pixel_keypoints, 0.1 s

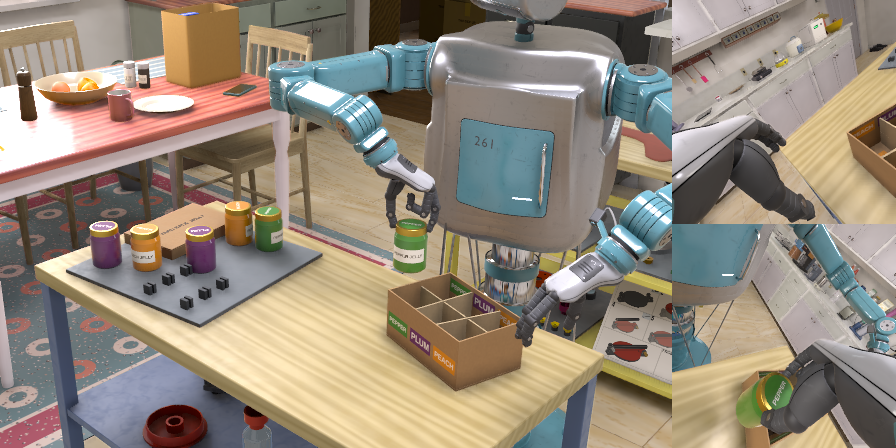R 141 -1 1633, -1 91 41, 97 11 -23, 34, tips 14 13 124, 15 79 125, 6 45 63. L 322 159 1344, -23 82 52, 83 -12 54, 84, tips 15 3 124, 21 -96 125, 4 -96 125. Base. Camera 854, 1 -92 -40

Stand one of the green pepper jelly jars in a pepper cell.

R602415486587505485609509487t501525495i503475495m500500500 L737560500731645499685663501t500500500i500500500m500500500 B500500500
